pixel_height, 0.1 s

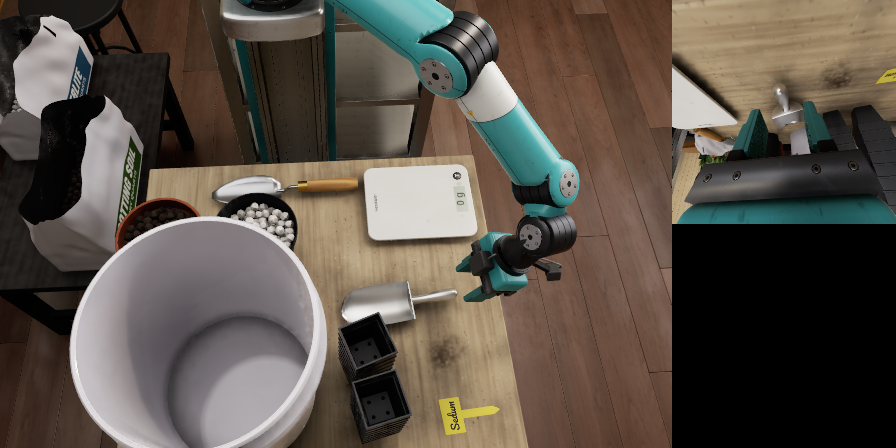R 235 954 374, -42 91 -6, 15 0 -99, 46. Camera 1048, -1 89 46, 100 1 0

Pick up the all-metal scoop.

R462286067500499500500
